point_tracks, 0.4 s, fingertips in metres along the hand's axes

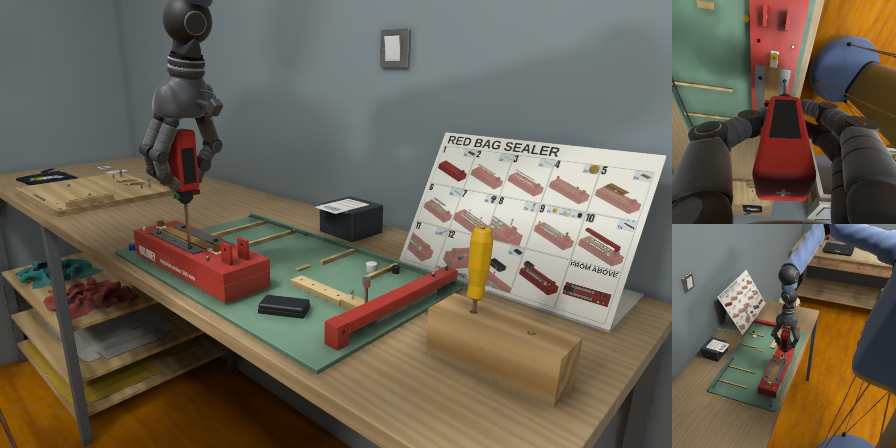R -277 -90 913, -15 90 42, -64 23 -73, 35, tips 0 -29 176, 15 29 177, -15 29 177. Camera 406, 0 -95 -30
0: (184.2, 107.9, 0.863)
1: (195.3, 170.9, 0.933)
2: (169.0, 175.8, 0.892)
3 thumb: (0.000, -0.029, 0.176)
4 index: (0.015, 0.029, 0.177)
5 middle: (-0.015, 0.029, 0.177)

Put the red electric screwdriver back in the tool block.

0: (183.6, 101.6, 0.860)
1: (191.5, 165.8, 0.925)
2: (172.1, 169.2, 0.895)
3 thumb: (0.000, 0.000, 0.165)
4 index: (0.015, 0.005, 0.170)
5 middle: (-0.015, 0.006, 0.170)
